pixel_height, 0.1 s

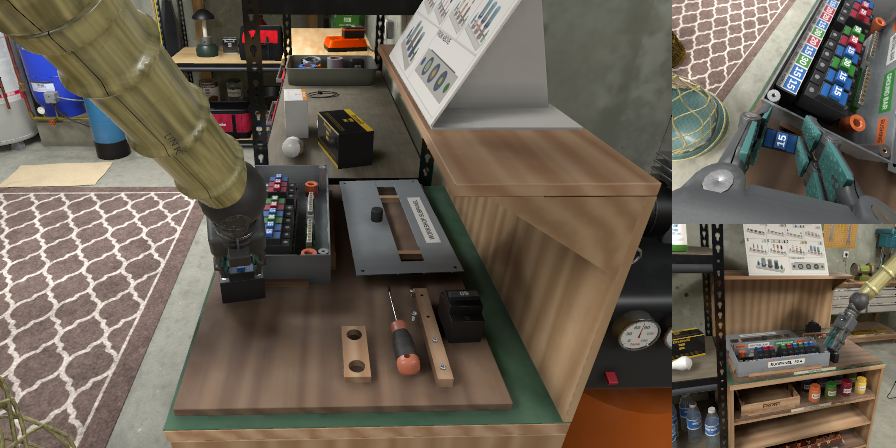R -158 466 681, -13 82 56, 98 1 22, 41. Camera 558, 0 50 86, 100 -1 0

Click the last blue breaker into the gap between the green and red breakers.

R239255098500500500489
